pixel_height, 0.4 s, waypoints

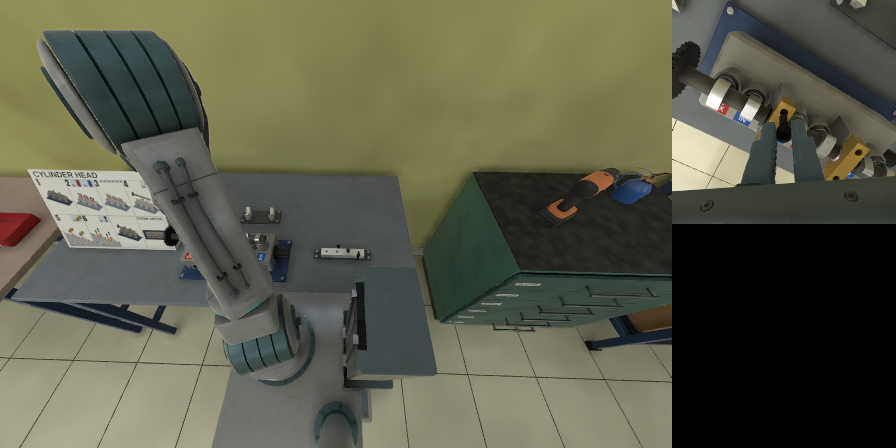R -415 534 410, 1 100 0, 83 -1 55, 12. Base. Head -89 54. Camera 766, 0 81 58, 100 0 0

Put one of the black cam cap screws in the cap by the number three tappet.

R200220212500500498488 B500500500 E500500
